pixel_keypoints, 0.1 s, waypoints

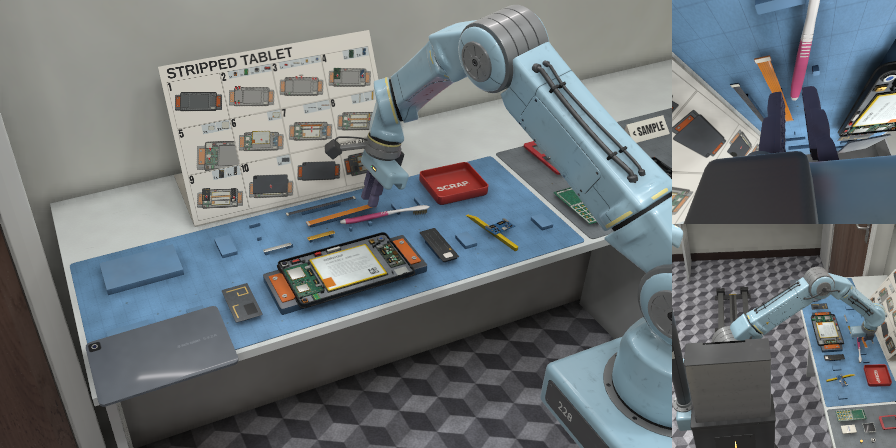R 61 -56 1452, -23 84 49, 42 54 -73, 16. Base. Camera 877, -2 -80 -60

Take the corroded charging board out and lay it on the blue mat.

R553408428543487439552504438 B500500500
